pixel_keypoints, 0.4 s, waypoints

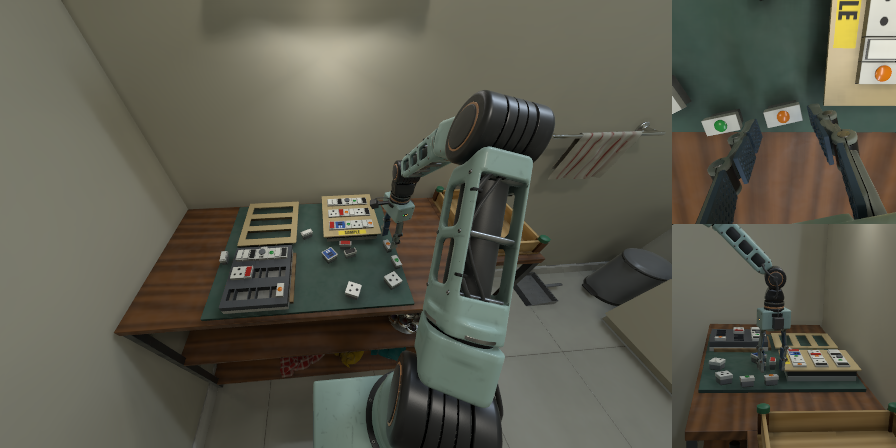R 202 50 843, -1 72 70, -34 -66 67, 57. Base. Camera 709, 0 -71 -70

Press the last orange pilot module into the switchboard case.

R558485503557530503547509503 B500500500
